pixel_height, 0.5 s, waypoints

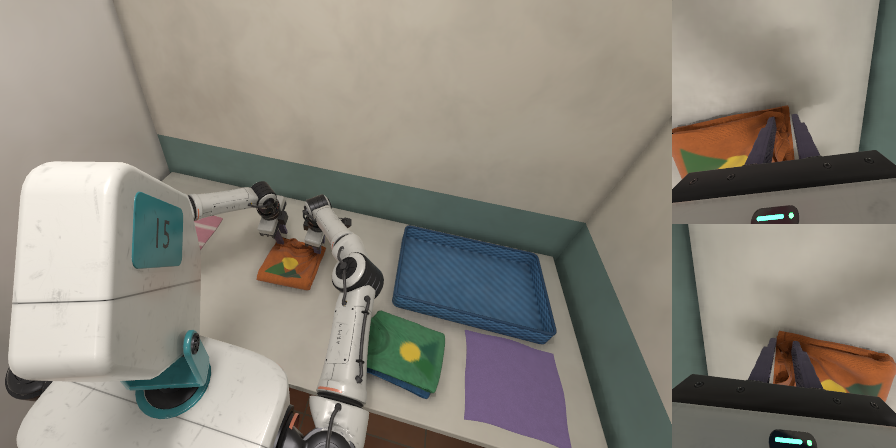R 0 847 778, 4 95 32, -27 32 -91, 30. L -133 846 814, 13 94 30, 20 -32 92, 30. Base. Camera 887, 5 69 72, 100 -7 0

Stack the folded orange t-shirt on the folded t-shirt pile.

R320238039513499496500 L285229040513501498500 B500500500
